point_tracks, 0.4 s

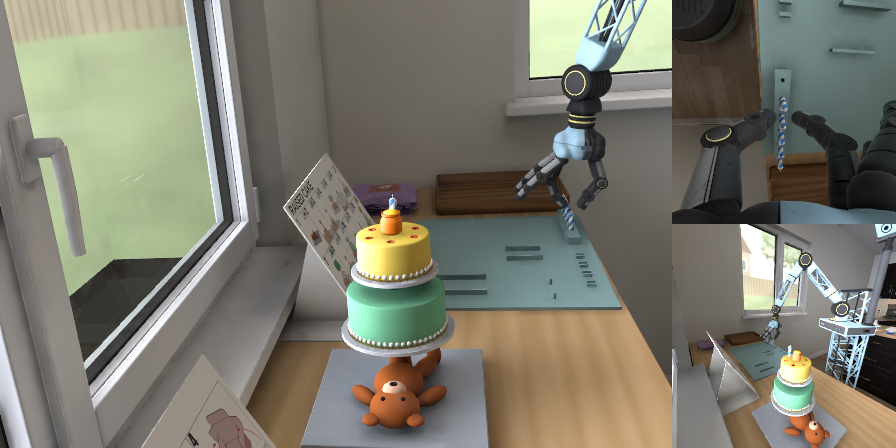R 561 -57 1685, 0 94 33, -99 -6 16, 20, tips 0 -22 176, 30 124 157, 0 20 178, -30 124 157. Camera 1398, -9 -95 -31
0: (577.6, 149.1, 1.645)
1: (580.5, 199.1, 1.682)
2: (563.2, 198.3, 1.688)
3: (0.000, -0.022, 0.176)
4: (0.030, 0.124, 0.157)
5: (0.000, 0.020, 0.178)
6: (-0.030, 0.124, 0.157)

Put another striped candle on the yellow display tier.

0: (577.1, 162.7, 1.655)
1: (579.8, 212.2, 1.691)
2: (562.5, 211.2, 1.698)
